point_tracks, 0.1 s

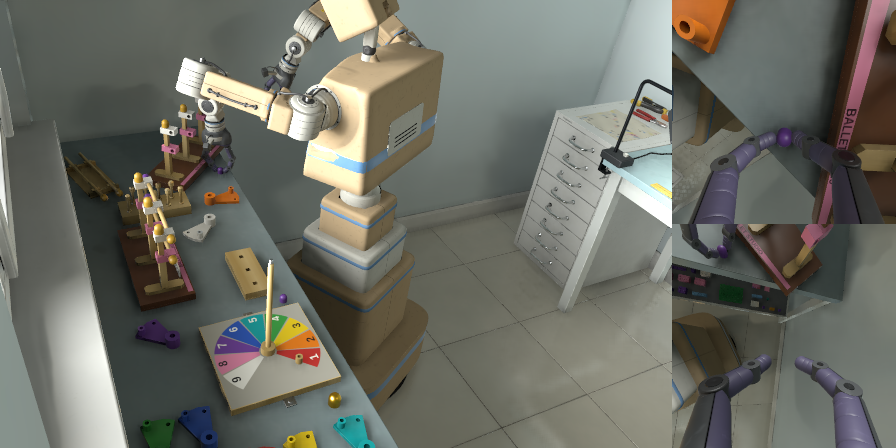R -223 -396 2045, -46 67 59, -45 -75 49, 26, tips 0 -23 146, 0 20 146. L -368 -177 1961, -2 78 63, -98 -13 13, 16, tips 0 17 146, 0 -17 147. Base. Camera 1051, 9 -81 -58
0: (282.5, 74.3, 1.975)
1: (270.4, 108.1, 2.034)
2: (264.9, 99.0, 2.057)
3: (0.000, -0.023, 0.146)
4: (0.000, 0.020, 0.146)
10: (215.5, 134.3, 1.886)
11: (213.6, 166.4, 1.963)
12: (224.7, 167.8, 1.959)
13: (0.000, 0.017, 0.146)
14: (0.000, -0.017, 0.147)
base: (0.000, 0.000, 0.000)

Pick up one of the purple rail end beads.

0: (276.7, 83.8, 1.967)
1: (261.8, 118.3, 2.008)
2: (255.7, 109.1, 2.035)
3: (0.000, -0.024, 0.147)
4: (0.000, 0.023, 0.147)
10: (215.4, 134.3, 1.885)
11: (212.2, 166.2, 1.964)
12: (226.1, 168.0, 1.958)
13: (0.000, 0.023, 0.146)
14: (0.000, -0.023, 0.146)
